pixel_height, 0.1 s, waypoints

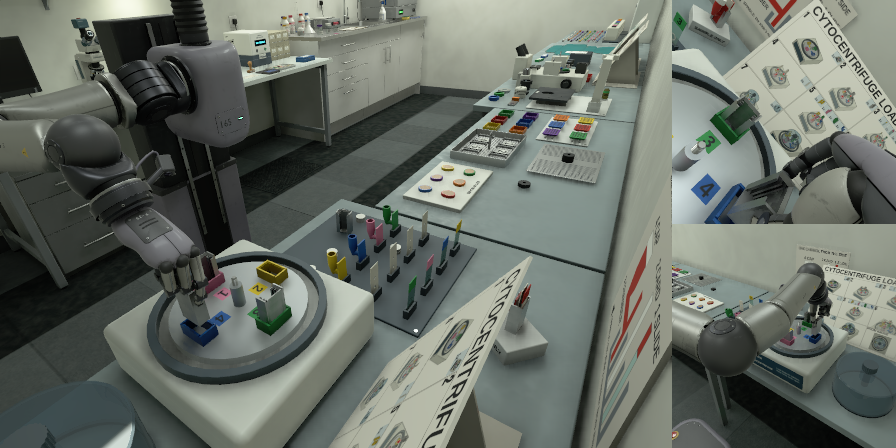R -200 312 362, 0 100 1, 81 0 -58, 18, tips 12 18 104, 12 59 105, 6 38 53, -8 36 47. Base. Camera 489, -3 52 85, 100 5 0

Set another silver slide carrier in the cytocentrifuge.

R190301160500498500485t501518495i502484495m500500500r500499501 B500500500
